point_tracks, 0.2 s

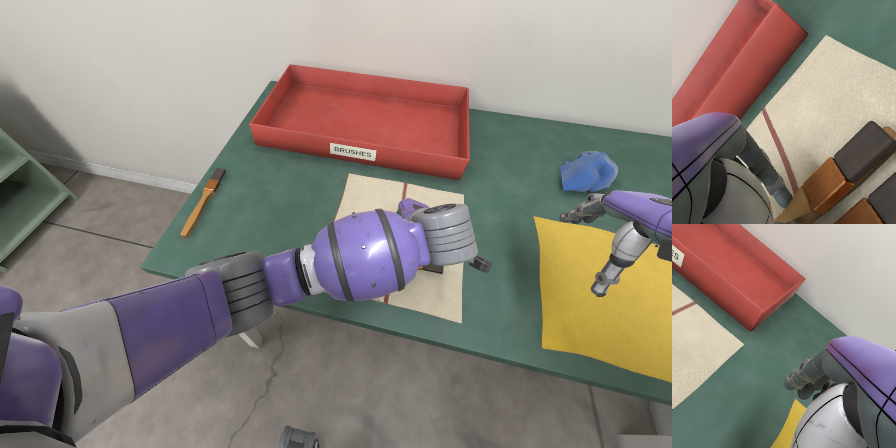R 357 36 420, 0 57 82, 12 -82 56, 96, tips 15 -12 123, 21 106 124, 4 106 125, -13 107 122. L 133 32 610, -27 49 83, -25 79 -55, 6, tips 15 -33 124, 16 -63 125, 7 -45 62, -10 -44 55. Base. Head 15 55. Camera 548, 0 -57 -82
0: (660.5, 194.0, 0.322)
1: (599.5, 286.3, 0.388)
2: (570.5, 216.0, 0.453)
3: (0.015, -0.012, 0.123)
4: (0.021, 0.106, 0.124)
5: (0.004, 0.106, 0.125)
6: (-0.013, 0.107, 0.122)
10: (430.0, 207.2, 0.510)
11: (398.2, 243.4, 0.603)
12: (399.8, 233.2, 0.617)
13: (0.015, -0.033, 0.124)
14: (0.016, -0.063, 0.125)
15: (0.007, -0.045, 0.062)
16: (-0.010, -0.044, 0.055)
base: (0.000, 0.000, 0.000)
head: (0.261, 0.961)

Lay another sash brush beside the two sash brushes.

10: (429.9, 207.6, 0.511)
11: (398.3, 242.5, 0.605)
12: (399.6, 234.5, 0.616)
13: (0.016, -0.040, 0.122)
14: (0.017, -0.055, 0.123)
15: (0.006, -0.045, 0.062)
